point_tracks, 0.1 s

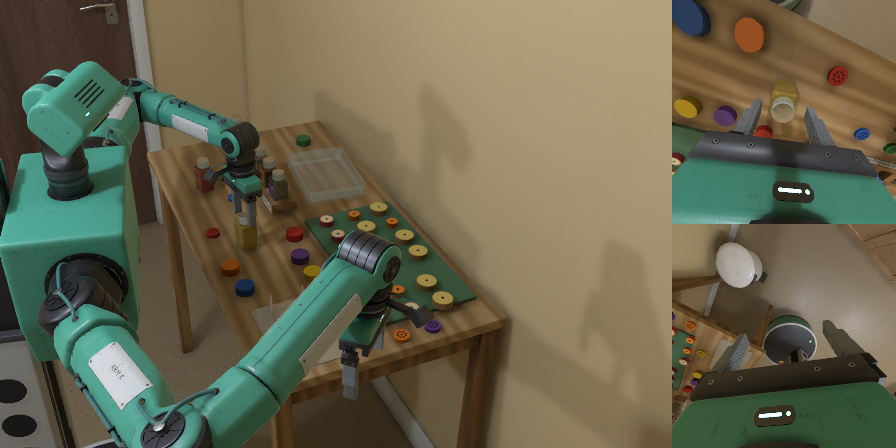R 45 223 1237, -1 83 55, -37 51 -77, 110. L -227 -23 1944, -1 84 55, -55 -46 69, 64. Base. Camera 1154, 1 -83 -55
0: (365.8, 305.7, 1.171)
1: (376.9, 338.7, 1.288)
2: (348.6, 392.4, 1.187)
10: (240.9, 171.7, 1.878)
11: (235.7, 206.4, 1.973)
12: (251.7, 221.6, 1.915)
base: (0.000, 0.000, 0.000)

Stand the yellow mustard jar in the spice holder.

0: (365.9, 305.6, 1.171)
1: (377.0, 338.7, 1.288)
2: (348.7, 392.3, 1.187)
10: (241.6, 181.4, 1.892)
11: (236.3, 215.3, 1.987)
12: (252.3, 230.8, 1.929)
